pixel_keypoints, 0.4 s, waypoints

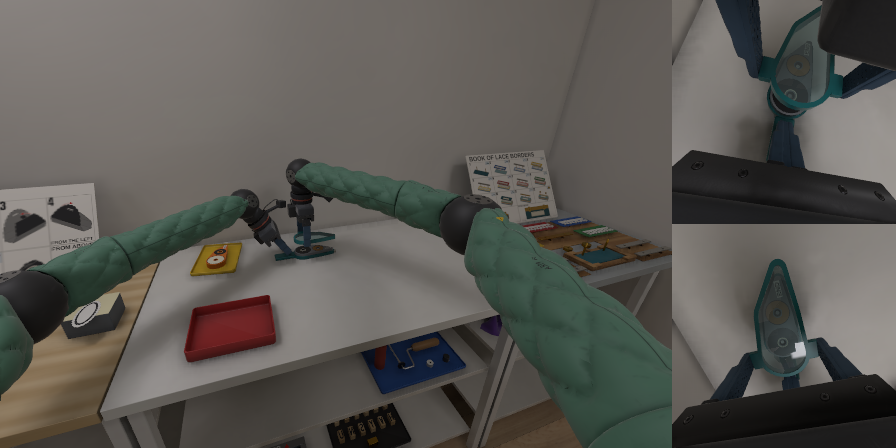R -105 40 957, 0 91 41, 32 39 -86, 85. L -160 86 961, 52 69 49, 31 38 -87, 0. Camera 500, 0 -91 -41

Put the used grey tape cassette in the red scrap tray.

R486454439483501439491520446 L428480482452522483451519483
